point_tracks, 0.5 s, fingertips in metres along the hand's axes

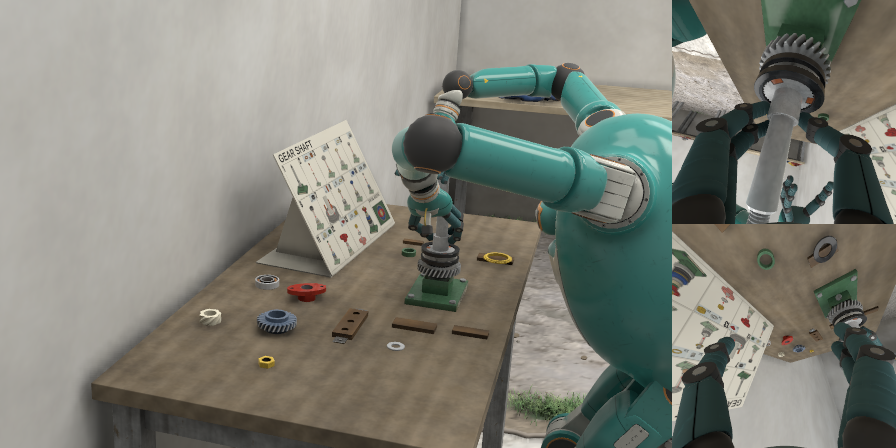R 201 -122 2139, -38 90 -20, 70 14 -70, 112, tips 0 -66 148, 12 63 149, -12 63 149. L 221 22 1927, 29 58 76, -94 5 33, 26, tips 0 23 145, 12 -23 147, -12 -17 146. Camera 766, 3 -95 -32
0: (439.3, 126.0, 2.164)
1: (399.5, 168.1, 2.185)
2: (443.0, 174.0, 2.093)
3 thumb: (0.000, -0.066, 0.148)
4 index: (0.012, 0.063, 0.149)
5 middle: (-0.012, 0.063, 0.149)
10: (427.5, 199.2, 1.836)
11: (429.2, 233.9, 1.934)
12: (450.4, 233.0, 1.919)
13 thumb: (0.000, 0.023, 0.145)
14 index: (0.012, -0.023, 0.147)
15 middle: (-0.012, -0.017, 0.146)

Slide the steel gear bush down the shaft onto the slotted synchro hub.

0: (439.2, 126.0, 2.164)
1: (397.3, 167.8, 2.190)
2: (445.3, 174.2, 2.088)
3 thumb: (0.000, -0.075, 0.145)
4 index: (0.012, 0.074, 0.147)
5 middle: (-0.012, 0.074, 0.146)
10: (427.4, 199.7, 1.836)
11: (429.2, 234.5, 1.934)
12: (450.3, 233.6, 1.919)
13 thumb: (0.000, 0.024, 0.145)
14 index: (0.012, -0.024, 0.147)
15 middle: (-0.012, -0.018, 0.145)
